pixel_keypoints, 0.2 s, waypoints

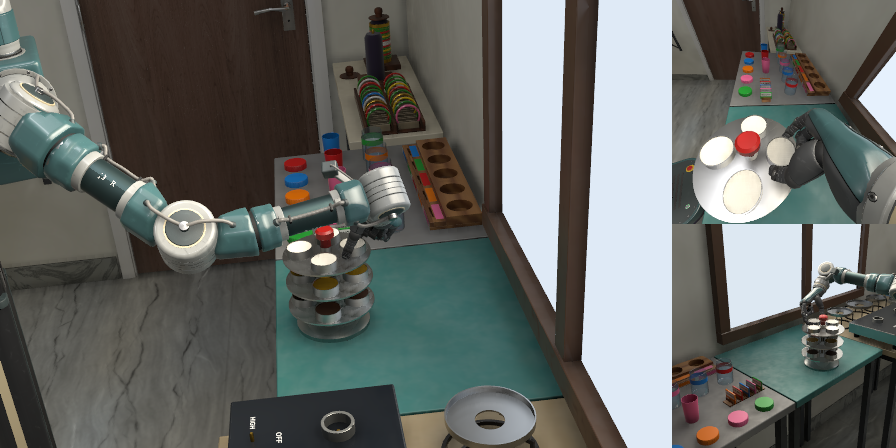R 32 37 1630, -37 73 58, 38 -45 81, 28, tips 15 17 124, 16 75 125, 6 45 63, -10 43 56, -22 42 51. Base. Camera 1745, -9 -89 -46

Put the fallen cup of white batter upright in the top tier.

R542456500512539499522518501t500499500i500501500m500499501r500500500l501499501 B500500500
